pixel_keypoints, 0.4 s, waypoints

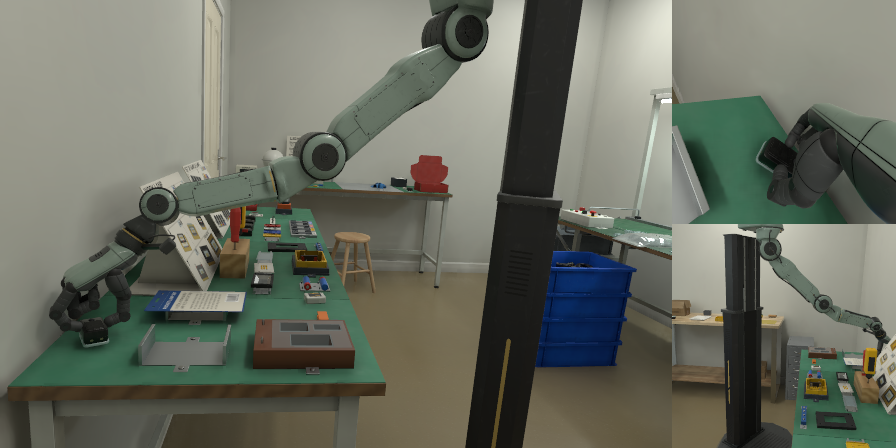R -459 198 861, -9 98 17, -81 3 -59, 21, tips 22 28 129, 23 82 131, 8 54 75, -14 52 68. Base. Camera 410, 6 -98 -19

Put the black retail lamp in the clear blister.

R268529488274620484259624492t501508497i501491497m500500501r500500500 B500500500
